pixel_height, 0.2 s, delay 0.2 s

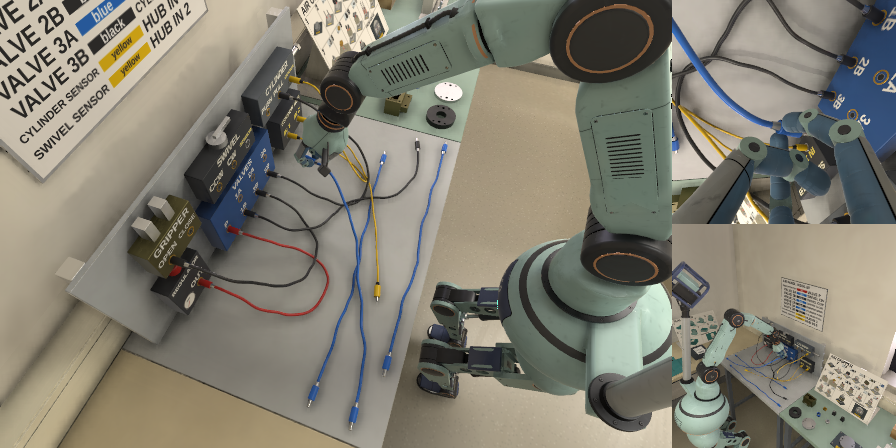R -45 644 552, -27 95 17, -81 -32 49, 18, tips 0 28 101, 11 1 143, -11 1 143. Base. Camera 787, 1 86 51, 100 -1 0

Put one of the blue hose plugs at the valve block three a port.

R285157123501477501485t500500500i482497489m518497489 B500500500
